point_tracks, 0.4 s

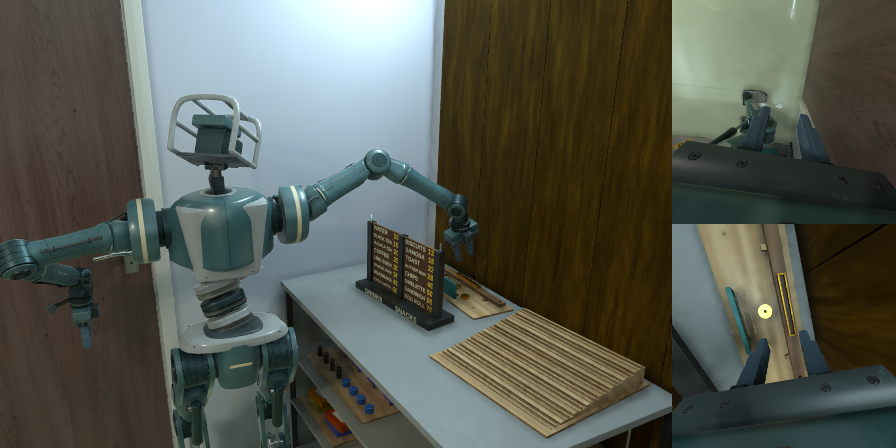R 442 106 2055, 23 79 57, 86 -44 27, 39. L -761 355 1826, 1 95 32, -32 -30 90, 36. Base. Camera 918, -1 -95 -32
0: (459.5, 226.4, 1.986)
1: (456.4, 257.6, 2.047)
2: (470.1, 249.9, 2.063)
10: (80.8, 303.7, 1.787)
11: (87.0, 334.8, 1.851)
12: (86.0, 343.5, 1.801)
base: (0.000, 0.000, 0.000)

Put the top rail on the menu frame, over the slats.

0: (462.4, 242.2, 2.020)
1: (459.7, 272.4, 2.081)
2: (473.1, 264.6, 2.096)
10: (80.9, 303.7, 1.788)
11: (87.0, 334.7, 1.852)
12: (86.0, 343.5, 1.801)
